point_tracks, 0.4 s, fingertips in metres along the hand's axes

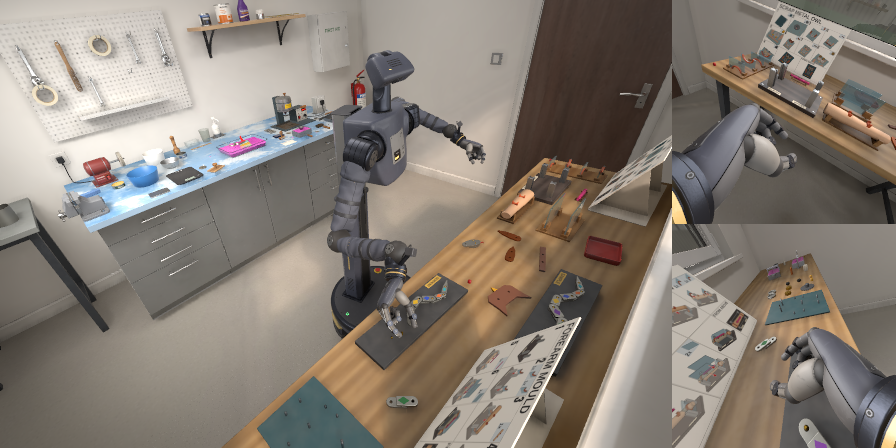R 190 282 879, 47 85 -26, -86 36 -38, 23, tips 15 21 124, 15 74 126, 6 44 73, -10 41 64, -22 40 58. L 712 -316 1630, 3 95 -31, -100 6 7, 15, tips 15 -26 124, 15 -68 126, 7 -43 74, -10 -40 66, -21 -39 60. Base. Camera 824, -9 -82 -56
0: (382.5, 287.3, 0.911)
1: (410.9, 323.2, 0.887)
2: (398.7, 330.8, 0.871)
3 thumb: (0.015, 0.021, 0.124)
4 index: (0.015, 0.074, 0.126)
5 middle: (0.006, 0.044, 0.073)
6 ring: (-0.010, 0.041, 0.064)
7 little: (-0.022, 0.040, 0.058)
10: (472.5, 139.5, 1.667)
11: (472.9, 160.6, 1.631)
12: (480.0, 160.1, 1.629)
13 thumb: (0.015, -0.026, 0.124)
14 index: (0.015, -0.068, 0.126)
15 middle: (0.007, -0.043, 0.074)
16 ring: (-0.010, -0.040, 0.066)
17 little: (-0.021, -0.039, 0.060)
base: (0.000, 0.000, 0.000)

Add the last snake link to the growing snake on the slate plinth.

0: (367.3, 313.6, 0.833)
1: (403.5, 341.8, 0.843)
2: (396.2, 354.4, 0.815)
3 thumb: (0.015, 0.020, 0.124)
4 index: (0.015, 0.073, 0.126)
5 middle: (0.006, 0.043, 0.075)
6 ring: (-0.010, 0.041, 0.066)
7 little: (-0.022, 0.040, 0.059)
10: (472.5, 139.5, 1.666)
11: (472.8, 160.6, 1.631)
12: (480.0, 160.1, 1.629)
15 middle: (0.007, -0.043, 0.073)
17 little: (-0.022, -0.039, 0.059)
